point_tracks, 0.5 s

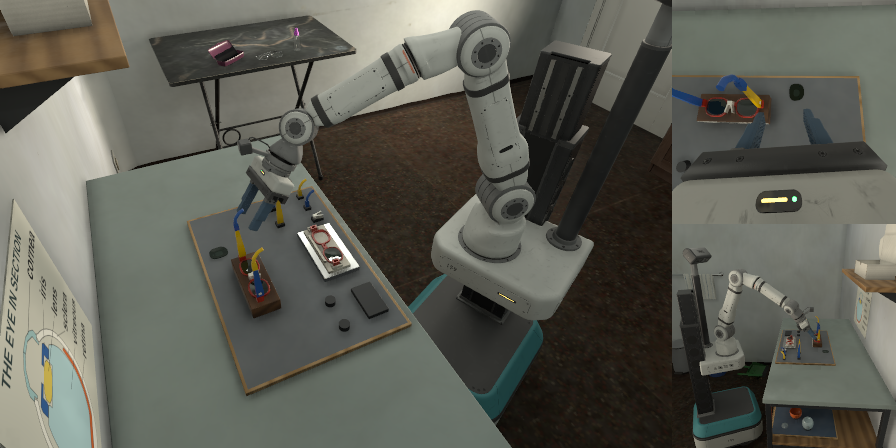R -189 -16 962, -51 80 30, -52 -57 63, 55. Base. Camera 741, 0 -74 -67
0: (274.1, 168.9, 0.926)
1: (255.0, 225.4, 0.938)
2: (241.2, 206.1, 0.986)
base: (0.000, 0.000, 0.000)

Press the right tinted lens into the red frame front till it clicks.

0: (248.8, 164.2, 0.948)
1: (243.0, 222.7, 0.952)
2: (218.9, 209.3, 0.985)
